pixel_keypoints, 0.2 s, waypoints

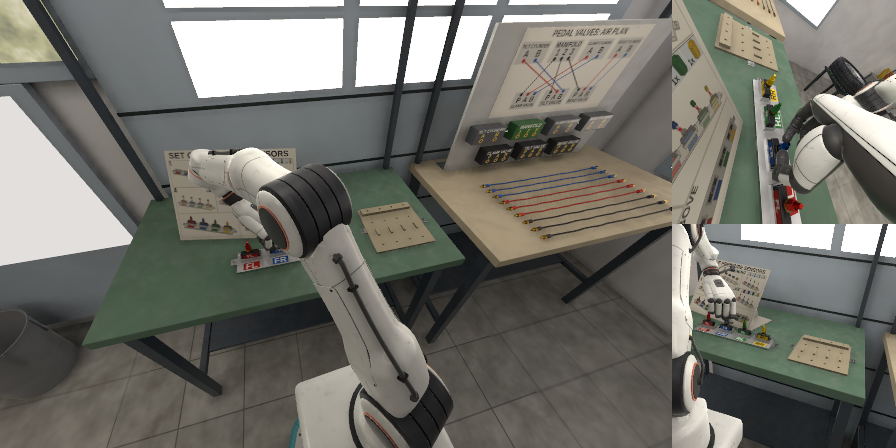R -187 63 761, -1 72 69, 95 22 -21, 7, tips 23 47 154, 25 86 156, 9 64 91, -14 61 81, -32 59 74. Base. Camera 1492, 0 -72 -70

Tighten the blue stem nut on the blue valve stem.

R434486498438529494444528504t501500500i499500500m500499507r500496506l501497507 B500500500
